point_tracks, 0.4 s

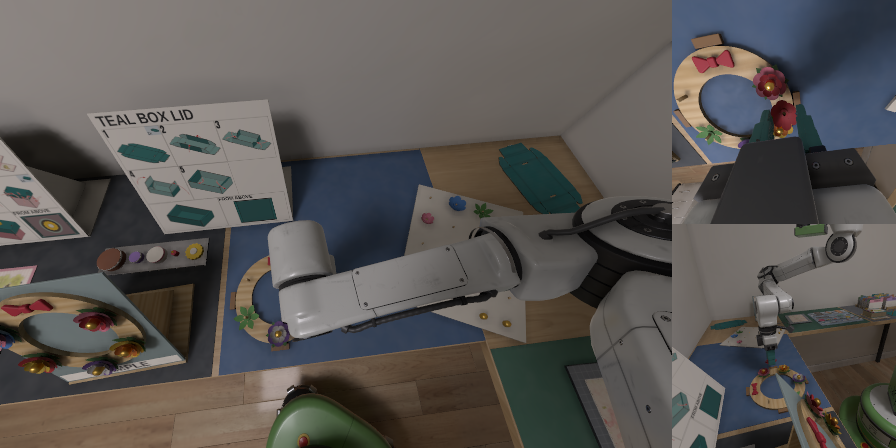R -49 131 497, 0 41 91, 99 -13 6, 34. Base. Head 29 66. Camera 575, 0 -41 -91
0: (307.2, 270.3, 0.388)
1: (300.9, 284.0, 0.495)
2: (325.3, 280.5, 0.499)
base: (0.000, 0.000, 0.000)
head: (0.498, 1.148)

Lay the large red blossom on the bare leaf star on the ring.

0: (250.6, 294.8, 0.372)
1: (257.3, 303.2, 0.480)
2: (282.1, 299.8, 0.483)
